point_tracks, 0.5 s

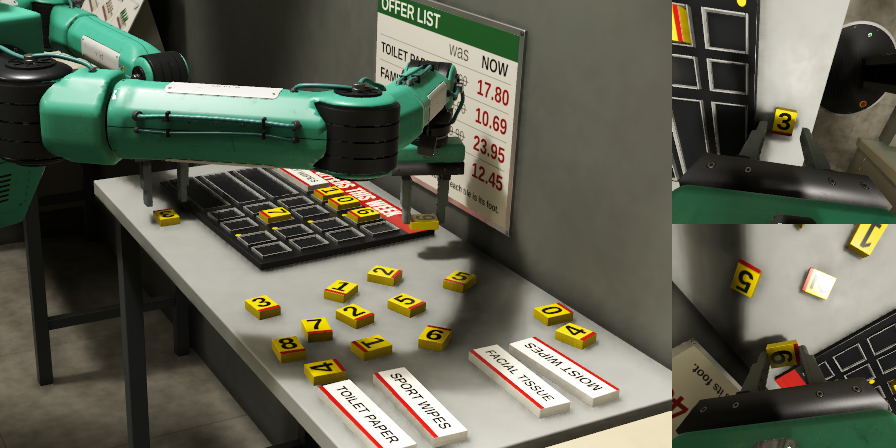R 136 -14 1747, -2 93 38, -100 2 -9, 43. L -287 -47 1883, -2 93 37, -90 15 -42, 49. Base. Camera 695, 2 -93 -37
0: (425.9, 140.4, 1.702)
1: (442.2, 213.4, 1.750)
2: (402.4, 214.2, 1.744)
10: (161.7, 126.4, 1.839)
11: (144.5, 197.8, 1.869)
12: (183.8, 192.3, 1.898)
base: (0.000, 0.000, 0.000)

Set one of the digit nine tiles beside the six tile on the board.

0: (386.6, 132.6, 1.770)
1: (398.1, 201.2, 1.826)
2: (369.1, 205.9, 1.803)
10: (161.7, 126.3, 1.839)
11: (144.5, 197.7, 1.869)
12: (183.8, 192.2, 1.898)
